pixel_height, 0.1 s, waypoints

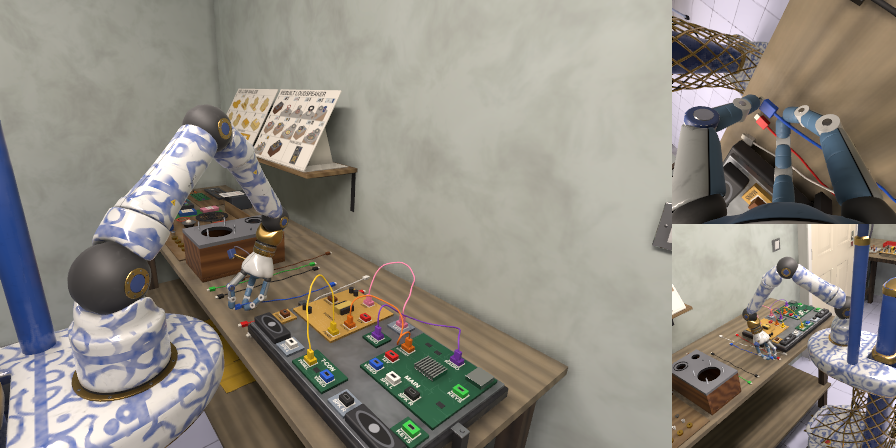R -235 554 910, -31 92 -25, 70 40 59, 20, tips 0 -39 147, 7 3 146, -7 3 146. Base. Camera 588, 1 33 95, 100 -2 0

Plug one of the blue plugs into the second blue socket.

R244303036493500509497t500500500i498500499m502500499 B500500500
